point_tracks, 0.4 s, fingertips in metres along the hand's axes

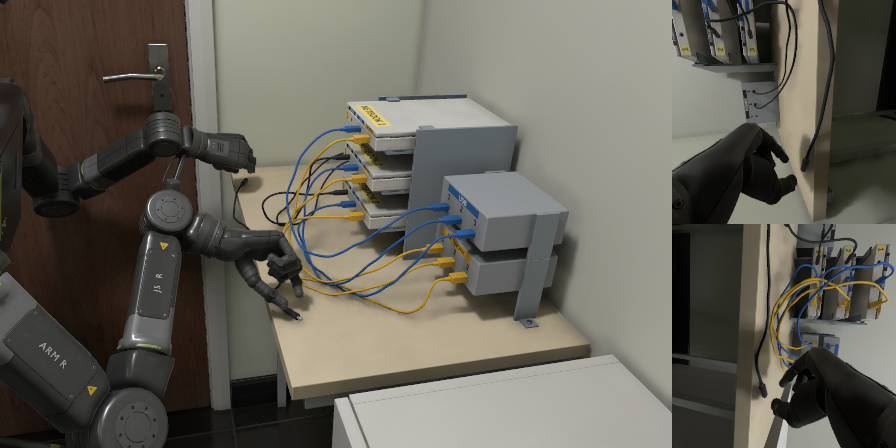R -73 111 955, 60 79 -14, 67 -40 62, 9, tips 15 30 124, 15 64 125, 7 43 75, -10 40 66, -21 39 60. L -215 -125 1398, 16 20 97, -99 -2 17, 9, tips 15 -30 124, 15 -64 126, 6 -43 74, -10 -40 66, -22 -39 59. Base. Camera 576, 4 -89 -46
0: (244.1, 233.6, 0.972)
1: (281.6, 298.3, 0.946)
2: (294.8, 289.8, 0.964)
3 thumb: (0.015, 0.030, 0.124)
4 index: (0.015, 0.064, 0.125)
5 middle: (0.007, 0.043, 0.075)
6 ring: (-0.010, 0.040, 0.066)
7 little: (-0.021, 0.039, 0.060)
10: (223.8, 152.6, 1.282)
11: (235.1, 168.7, 1.401)
12: (247.4, 168.8, 1.396)
13 thumb: (0.015, -0.030, 0.124)
14 index: (0.015, -0.064, 0.126)
15 middle: (0.006, -0.043, 0.074)
16 ring: (-0.010, -0.040, 0.066)
17 little: (-0.022, -0.039, 0.059)
base: (0.000, 0.000, 0.000)

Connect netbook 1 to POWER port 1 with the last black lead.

0: (244.4, 234.3, 0.973)
1: (281.8, 299.0, 0.947)
2: (295.1, 290.4, 0.965)
3 thumb: (0.015, 0.030, 0.125)
10: (224.0, 153.4, 1.283)
11: (235.4, 169.5, 1.402)
12: (247.6, 169.6, 1.397)
13 thumb: (0.015, -0.030, 0.125)
15 middle: (0.006, -0.044, 0.075)
16 ring: (-0.010, -0.041, 0.066)
17 little: (-0.021, -0.040, 0.058)
